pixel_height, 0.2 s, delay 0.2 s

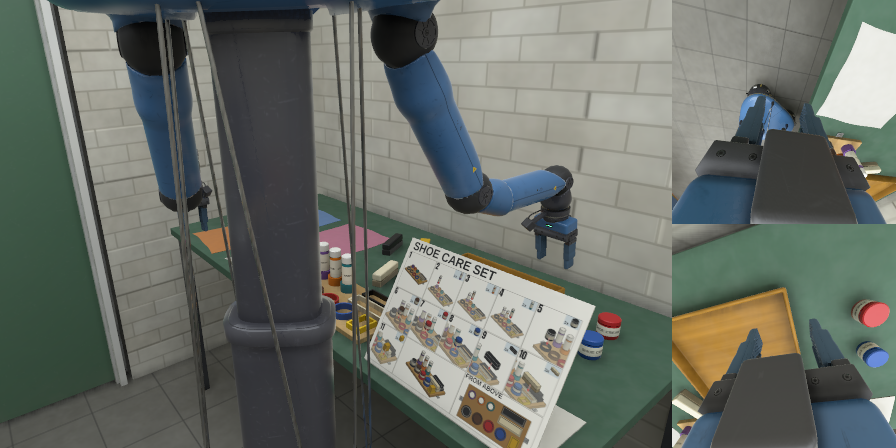R 566 543 1208, 14 98 10, 55 0 -83, 69. L -440 498 1392, 0 100 0, 79 0 61, 51. Base. Camera 680, -1 33 94, 100 3 0

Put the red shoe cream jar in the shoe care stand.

R581273129500519500500 L194228182 B500500500
